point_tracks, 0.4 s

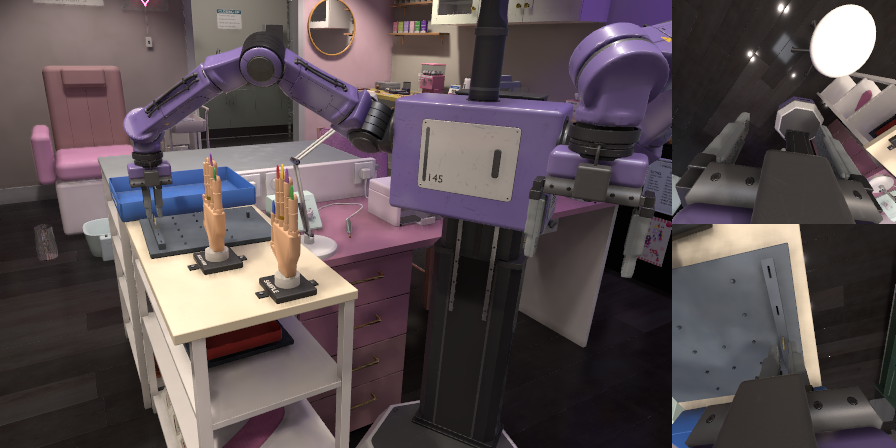R -451 -29 1220, -2 94 35, -90 13 -41, 14. L 288 36 585, -2 94 35, -86 -19 47, 94. Base. Camera 475, 2 -94 -35
0: (147.9, 163.8, 1.178)
1: (160.3, 210.3, 1.227)
2: (146.0, 212.0, 1.213)
10: (597.8, 153.4, 0.544)
11: (527.0, 242.8, 0.612)
12: (631.9, 264.0, 0.559)
base: (0.000, 0.000, 0.000)

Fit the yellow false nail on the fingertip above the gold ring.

0: (148.6, 170.5, 1.185)
1: (161.1, 216.5, 1.233)
2: (146.9, 218.3, 1.220)
10: (597.7, 153.4, 0.544)
11: (526.8, 242.8, 0.612)
12: (631.7, 264.0, 0.559)
